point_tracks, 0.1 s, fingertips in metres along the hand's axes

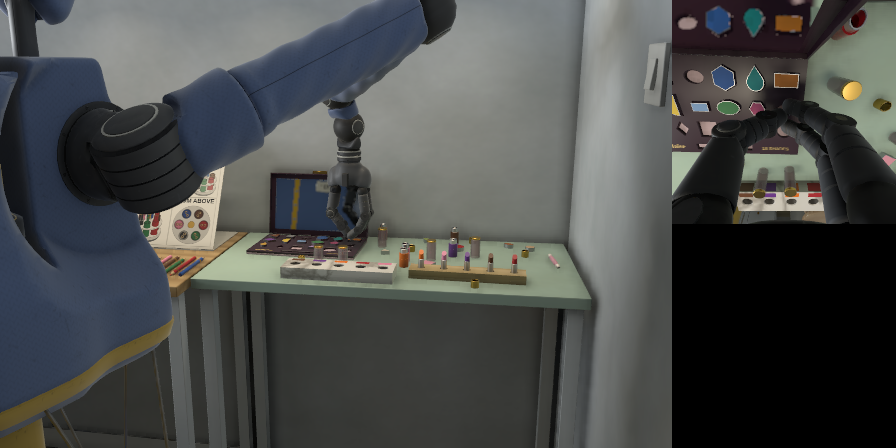R 36 16 1674, 2 97 23, 96 5 -27, 0, tips 0 -7 176, 15 7 178, -15 7 178. Base. Camera 459, -1 -97 -24
0: (348.5, 182.9, 1.646)
1: (345.2, 229.2, 1.676)
2: (352.8, 229.6, 1.671)
3 thumb: (0.000, -0.007, 0.176)
4 index: (0.015, 0.007, 0.178)
5 middle: (-0.015, 0.007, 0.178)
base: (0.000, 0.000, 0.000)

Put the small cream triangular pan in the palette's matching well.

0: (348.7, 181.2, 1.645)
1: (345.4, 227.6, 1.675)
2: (353.0, 228.0, 1.670)
4 index: (0.015, 0.006, 0.177)
5 middle: (-0.015, 0.005, 0.177)
